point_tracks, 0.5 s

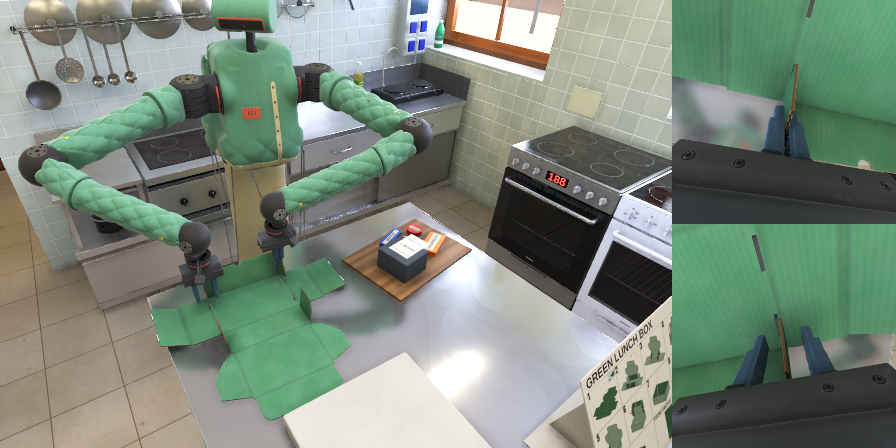R -378 209 1269, -1 82 57, -88 27 -40, 40. L -182 119 1375, -3 80 59, -88 26 -40, 2. Base. Camera 938, 1 -82 -57
0: (198.8, 262.9, 1.201)
1: (215.9, 291.1, 1.281)
2: (195.4, 298.0, 1.257)
10: (275.6, 230.4, 1.303)
11: (274.2, 261.5, 1.370)
12: (280.7, 259.4, 1.379)
base: (0.000, 0.000, 0.000)

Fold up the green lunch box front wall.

0: (199.9, 263.3, 1.200)
1: (214.0, 292.5, 1.277)
2: (199.6, 297.4, 1.260)
10: (287.8, 255.0, 1.260)
11: (278.0, 269.9, 1.360)
12: (283.9, 267.9, 1.368)
